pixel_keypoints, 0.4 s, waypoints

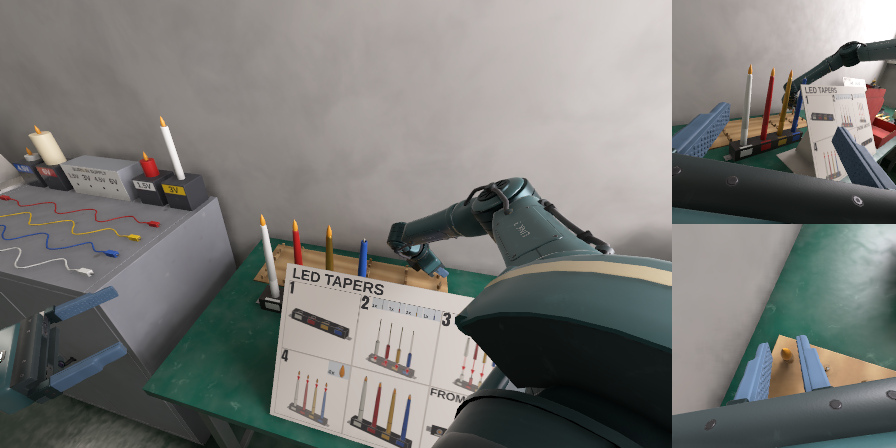R 307 133 818, 68 48 55, 26 54 -80, 28. L -336 144 413, 80 -39 45, 59 49 -63, 110. Base. Head -39 34. Camera 613, 0 -83 -56

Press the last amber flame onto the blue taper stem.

R581540499601562486604569513 L168718499 B500500500
